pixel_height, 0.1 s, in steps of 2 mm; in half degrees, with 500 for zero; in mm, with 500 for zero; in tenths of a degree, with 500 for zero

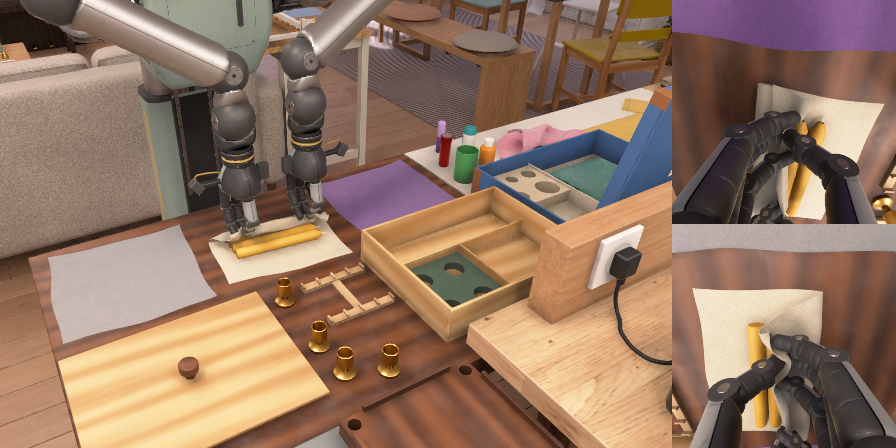R -177 661 987, 1 100 0, -51 1 86, 0, tips 0 -8 144, 23 -3 143, 0 8 148, -23 -7 144. L -56 660 1055, -1 100 -1, 51 0 -86, 0, tips 0 8 145, 23 7 143, 0 -8 149, -23 8 143. Base. Camera 1505, 0 55 84, 100 0 0

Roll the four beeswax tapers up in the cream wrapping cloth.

R244227422t500513493i500501500m500487495r500499499 L307209423t500484491i500500500m500515494r500500500
